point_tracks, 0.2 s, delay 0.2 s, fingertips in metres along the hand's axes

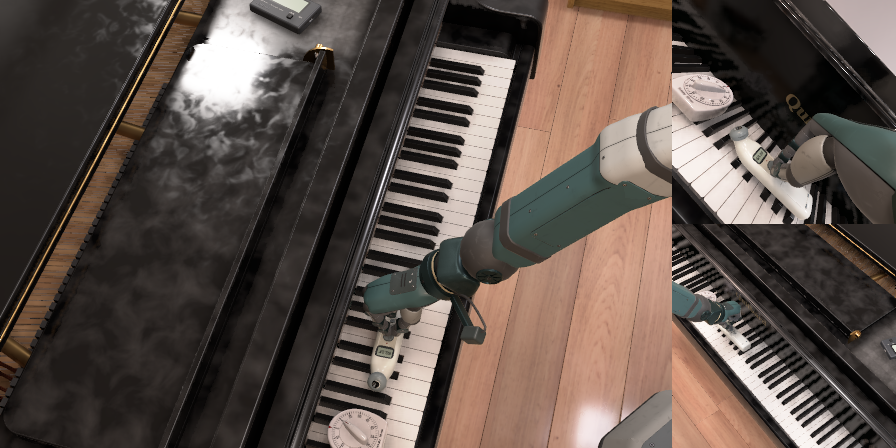R 74 144 1368, 1 55 84, -99 -12 9, 0, tips 15 39 124, 17 50 125, 7 44 68. Camera 1275, -6 -55 -83
0: (392.4, 284.6, 1.267)
1: (396.1, 328.5, 1.367)
2: (381.7, 326.6, 1.369)
3 thumb: (0.015, 0.039, 0.124)
4 index: (0.017, 0.050, 0.125)
5 middle: (0.007, 0.044, 0.068)

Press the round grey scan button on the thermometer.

0: (441.1, 272.5, 1.222)
1: (441.7, 319.2, 1.322)
2: (416.6, 315.3, 1.323)
3 thumb: (0.015, 0.023, 0.124)
4 index: (0.015, 0.068, 0.126)
5 middle: (0.007, 0.044, 0.073)
